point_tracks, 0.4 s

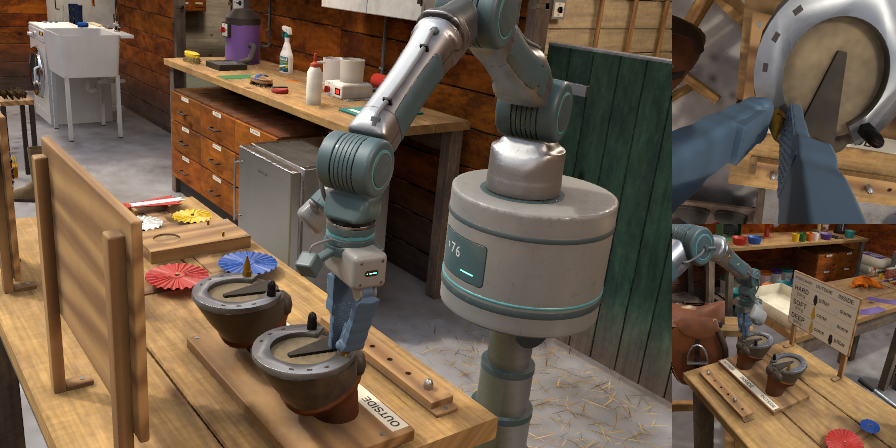R 9 158 1001, -6 94 35, -46 -33 82, 11. Base. Camera 622, 5 -94 -34
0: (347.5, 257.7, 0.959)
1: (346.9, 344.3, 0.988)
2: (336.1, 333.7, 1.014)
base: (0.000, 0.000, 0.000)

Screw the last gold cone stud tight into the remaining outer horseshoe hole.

0: (350.2, 257.2, 0.960)
1: (343.7, 343.8, 0.988)
2: (344.5, 333.6, 1.015)
